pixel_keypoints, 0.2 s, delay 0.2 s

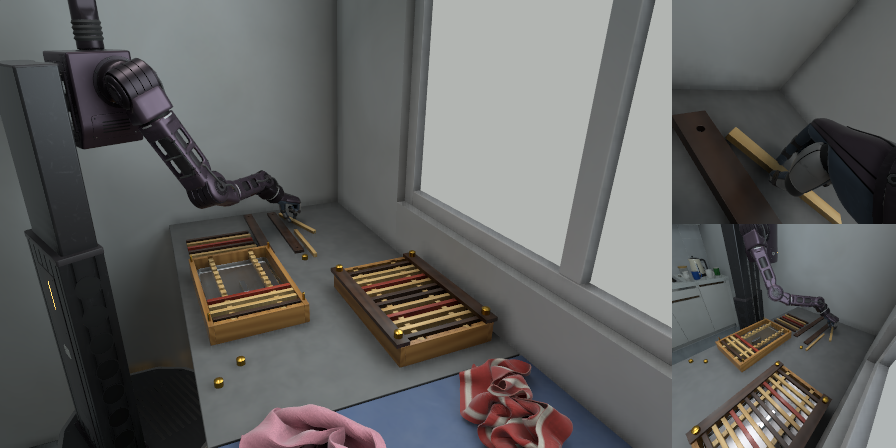R -153 -21 1615, 14 87 48, 76 -40 51, 3, tips 13 27 104, 14 49 105, 5 36 54, -8 33 50, -17 32 46. Base. Camera 614, -1 -92 -38

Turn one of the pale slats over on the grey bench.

R450412477453463475456462473t501511496i502490496m500500500r500500500l500500500
